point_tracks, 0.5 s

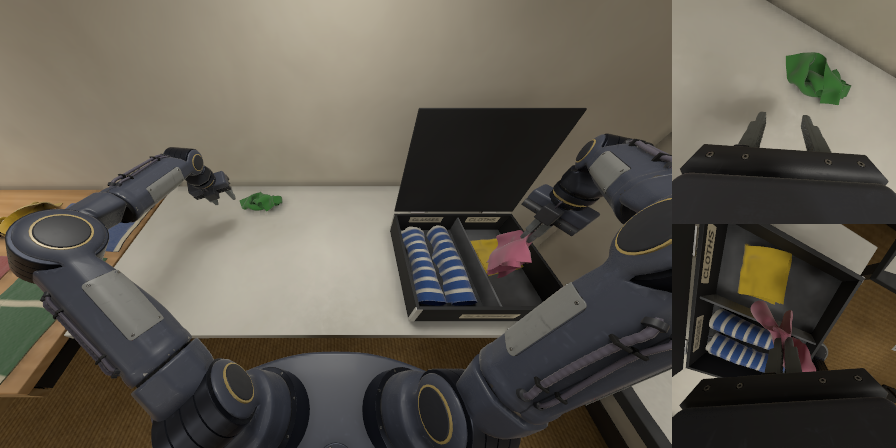R 485 30 562, 0 66 75, 48 66 -58, 3. L -396 -89 793, -1 33 95, 94 -32 12, 50. Base. Head 0 49. Camera 687, 0 -66 -75
0: (565.3, 199.8, 0.472)
1: (524.0, 231.9, 0.569)
2: (532.9, 238.2, 0.556)
10: (204.6, 180.6, 0.679)
11: (232.9, 194.6, 0.797)
12: (213.0, 200.8, 0.788)
base: (0.000, 0.000, 0.000)
head: (0.001, 0.851)

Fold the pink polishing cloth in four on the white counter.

0: (531.5, 198.0, 0.473)
1: (495.6, 231.4, 0.567)
2: (504.1, 235.5, 0.559)
10: (204.4, 180.6, 0.679)
11: (232.8, 194.6, 0.797)
12: (213.0, 200.8, 0.788)
head: (-0.002, 0.850)
